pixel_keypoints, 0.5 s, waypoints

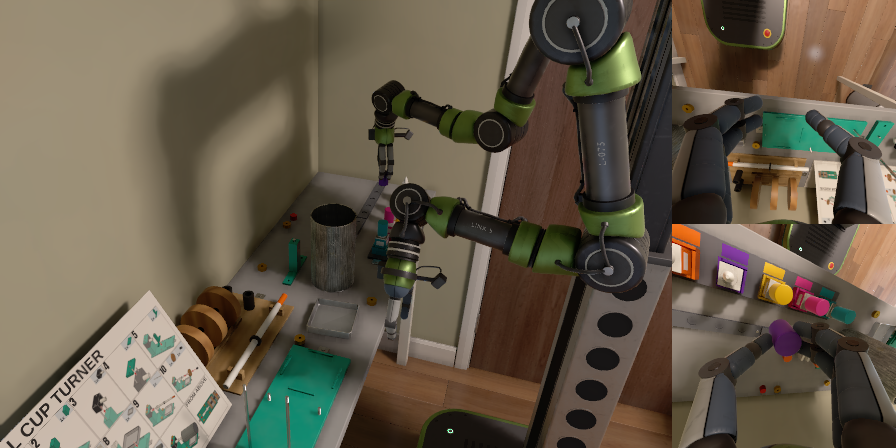R 142 -150 1712, 1 97 23, 11 23 -97, 21, tips 0 -20 145, 12 18 146, -12 18 146. L 117 192 1128, -2 85 53, -30 50 -81, 47, tips 0 33 145, 12 -31 147, -12 -31 147. Base. Camera 1751, 2 -85 -53

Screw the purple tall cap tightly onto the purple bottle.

R561368532561425530566427540t500511497i500491497m500493498 L563571500554661498562626502t500500500i500499500m500499500
